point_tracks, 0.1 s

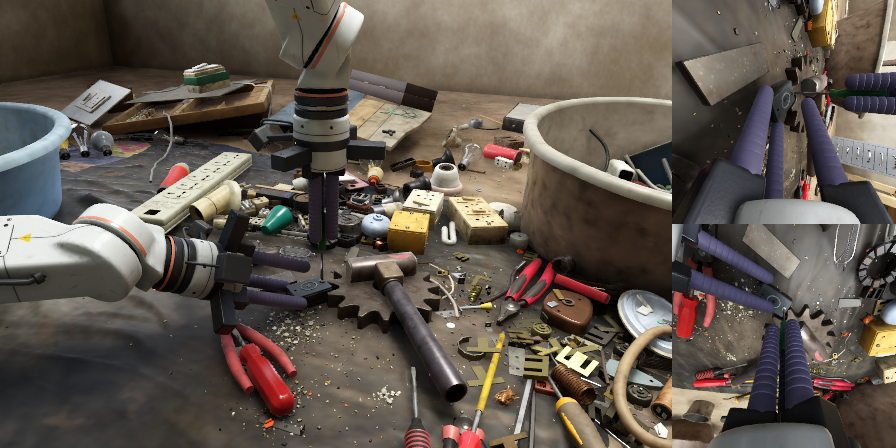R -19 10 652, -1 91 42, -38 -39 84, 10. L -56 83 661, 76 21 61, 39 -91 -16, 40. Camera 388, 2 -91 -42
0: (320.5, 142.4, 0.601)
1: (325.1, 234.9, 0.639)
2: (317.0, 225.9, 0.664)
10: (212.1, 270.4, 0.587)
11: (301.6, 264.3, 0.656)
12: (285.0, 303.7, 0.666)

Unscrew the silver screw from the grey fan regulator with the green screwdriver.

0: (321.3, 143.2, 0.602)
1: (326.5, 233.6, 0.645)
2: (315.7, 228.4, 0.659)
10: (213.1, 273.3, 0.589)
11: (300.3, 271.2, 0.660)
12: (286.7, 302.5, 0.668)
